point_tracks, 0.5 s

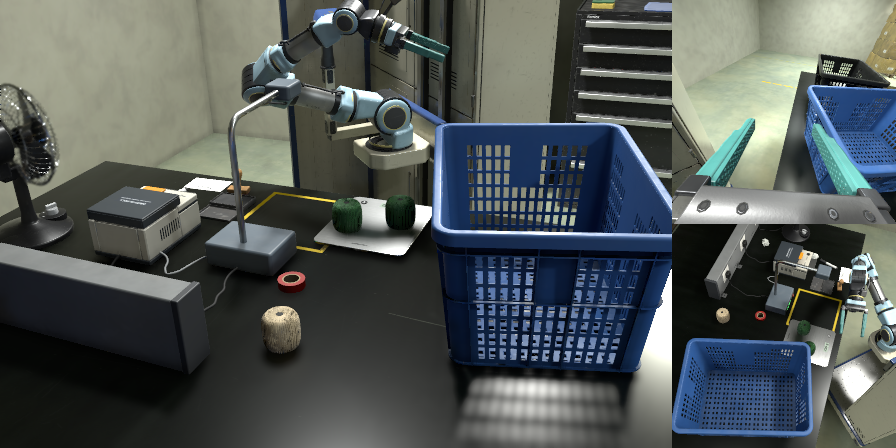R 256 -414 1746, 92 38 -8, -26 43 -86, 80. Camera 841, -5 -89 -45
0: (394.8, 34.3, 1.756)
1: (443.3, 47.6, 1.789)
2: (437.9, 56.9, 1.703)

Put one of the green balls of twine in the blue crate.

0: (399.2, 63.4, 1.749)
1: (439.3, 94.1, 1.790)
2: (432.4, 98.7, 1.698)
